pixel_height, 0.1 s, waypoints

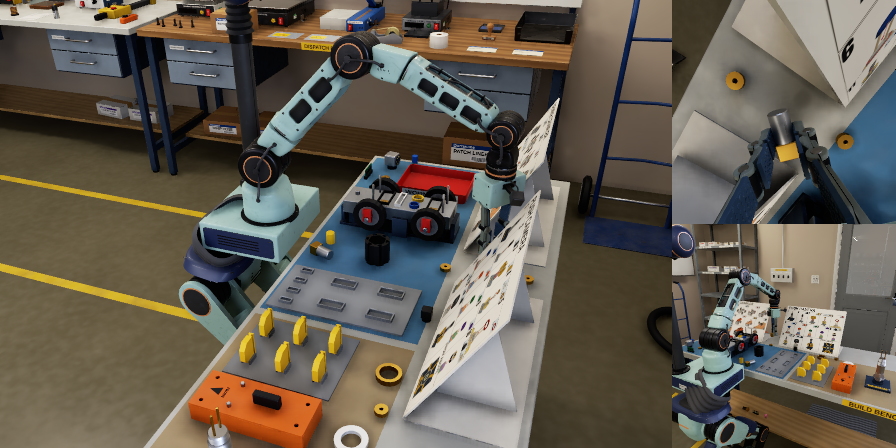R 329 776 1181, 0 100 1, -89 0 -46, 24. Base. Camera 848, -1 51 86, 100 3 0

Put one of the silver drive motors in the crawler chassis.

R490242080500500500476 B500500500
